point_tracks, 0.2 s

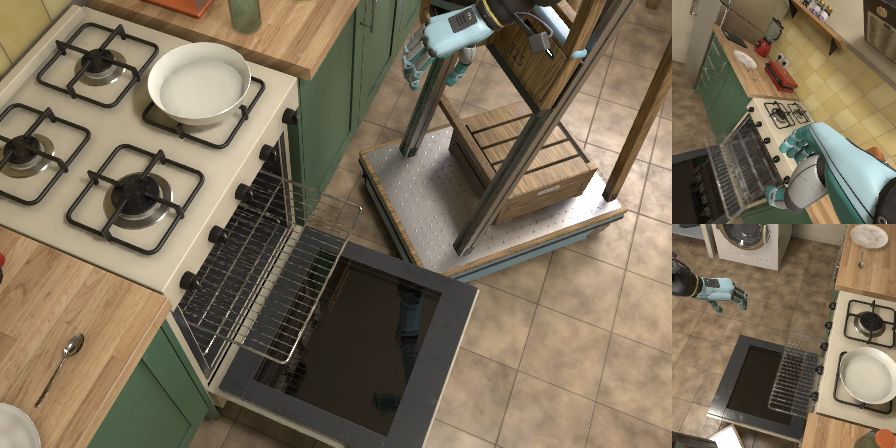R 166 -247 1110, -19 50 85, -96 9 -27, 51, tips 15 13 124, 21 80 126, 4 80 125, -12 80 122, -27 84 109. Camera 2012, 1 -51 -86
0: (456.5, 25.6, 1.008)
1: (450.9, 78.1, 1.119)
2: (412.5, 79.3, 1.100)
3: (0.015, 0.013, 0.124)
4: (0.021, 0.080, 0.126)
5: (0.004, 0.080, 0.125)
6: (-0.012, 0.080, 0.122)
7: (-0.027, 0.084, 0.109)

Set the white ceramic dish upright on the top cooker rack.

0: (414.5, 26.9, 1.053)
1: (401.3, 77.4, 1.161)
2: (373.5, 73.9, 1.144)
3: (0.015, 0.023, 0.124)
4: (0.021, 0.070, 0.126)
5: (0.004, 0.069, 0.125)
6: (-0.012, 0.072, 0.122)
7: (-0.027, 0.075, 0.109)
